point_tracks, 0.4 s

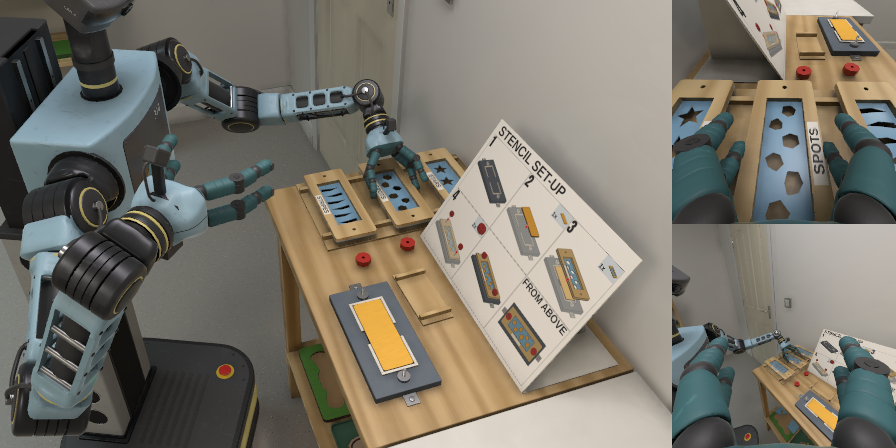R -147 -68 826, 38 -54 75, 92 27 -28, 112, tips 19 -66 131, 19 66 131, -19 66 131, -19 -66 131. L 135 -88 1507, 27 93 -23, -94 21 -25, 106, tips 19 61 131, 19 -61 131, -19 -51 134, -19 52 133. Base. Camera 952, 0 -76 -65
0: (158.3, 219.8, 0.736)
1: (169.3, 154.4, 0.844)
2: (263.0, 180.5, 0.807)
3: (0.019, -0.066, 0.131)
4: (0.019, 0.066, 0.131)
5: (-0.019, 0.066, 0.131)
6: (-0.019, -0.066, 0.131)
10: (380.0, 135.3, 1.536)
11: (369.4, 189.3, 1.492)
12: (421.1, 178.2, 1.523)
13: (0.019, 0.061, 0.131)
14: (0.019, -0.061, 0.131)
15: (-0.019, -0.051, 0.134)
16: (-0.019, 0.052, 0.133)
base: (0.000, 0.000, 0.000)

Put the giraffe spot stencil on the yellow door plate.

0: (158.2, 219.9, 0.736)
1: (169.2, 154.5, 0.844)
2: (263.0, 180.6, 0.807)
10: (360.3, 124.7, 1.492)
11: (348.7, 180.1, 1.448)
12: (402.5, 168.8, 1.479)
15: (-0.019, -0.034, 0.134)
16: (-0.019, 0.034, 0.134)
